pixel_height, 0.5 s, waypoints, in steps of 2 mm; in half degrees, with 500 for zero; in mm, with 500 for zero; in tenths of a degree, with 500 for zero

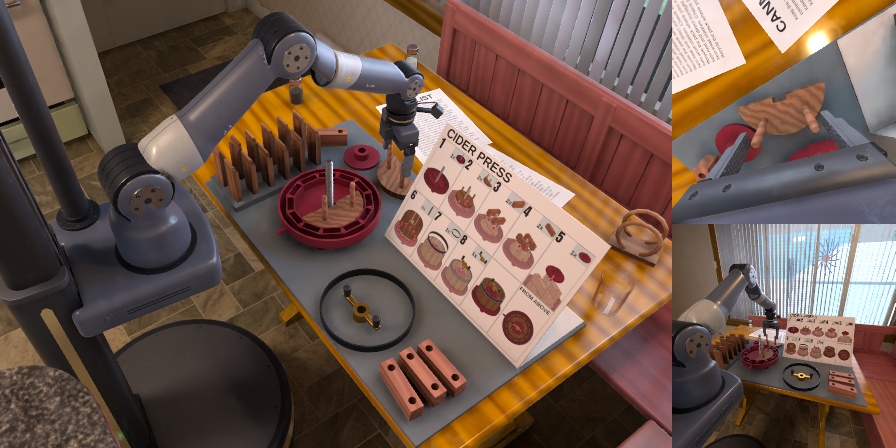R 144 1021 1165, 0 100 0, 36 0 -93, 101. Base. Camera 1862, 0 73 68, 100 0 0

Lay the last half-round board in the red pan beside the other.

R396157420500500500477 B500500500
